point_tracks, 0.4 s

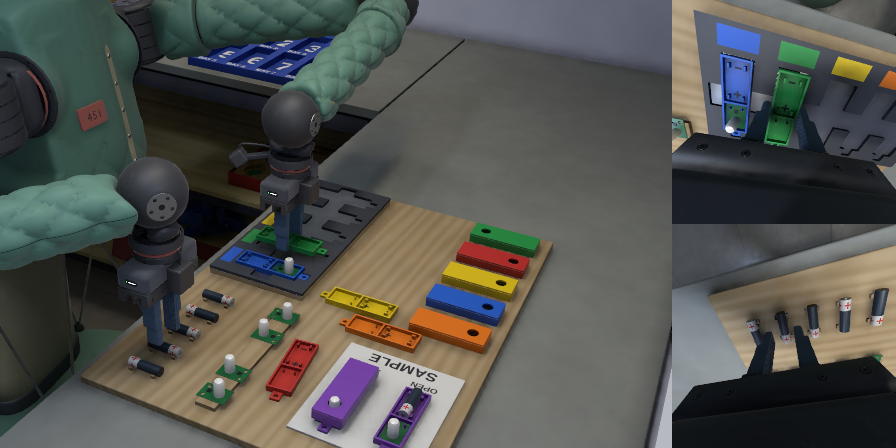R -234 141 1142, -4 87 50, 44 -44 79, 28. L -77 21 1374, -4 86 51, 43 -44 79, 35. Camera 1579, 4 -86 -50
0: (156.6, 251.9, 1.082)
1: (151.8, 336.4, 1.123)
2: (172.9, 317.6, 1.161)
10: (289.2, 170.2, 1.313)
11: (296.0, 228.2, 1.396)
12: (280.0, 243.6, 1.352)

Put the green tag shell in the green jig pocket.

0: (158.3, 266.3, 1.093)
1: (153.6, 349.4, 1.134)
2: (174.3, 330.4, 1.172)
10: (289.6, 175.8, 1.318)
11: (295.5, 234.1, 1.398)
12: (281.3, 247.9, 1.359)
